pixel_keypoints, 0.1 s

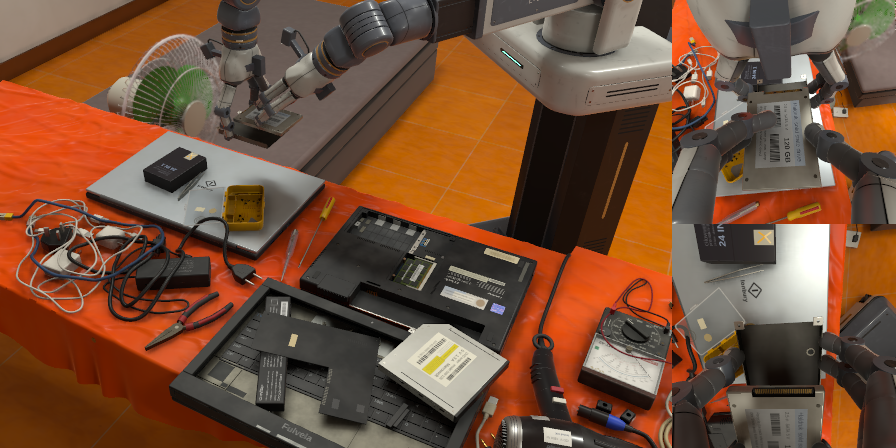R -166 -186 1254, -4 79 61, 49 -52 70, 67, tips 0 -45 145, 12 39 147, -12 39 147. L -109 -201 1201, -63 36 69, 56 -40 72, 37, tips 0 27 145, 12 -15 144, -12 -38 147. Camera 1497, 2 -79 -61

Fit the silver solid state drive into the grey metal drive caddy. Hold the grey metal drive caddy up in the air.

R405252500396357504419333496t500530495i500478496m500477496 L478274501443321497429331506t500487496i500500500m500517497
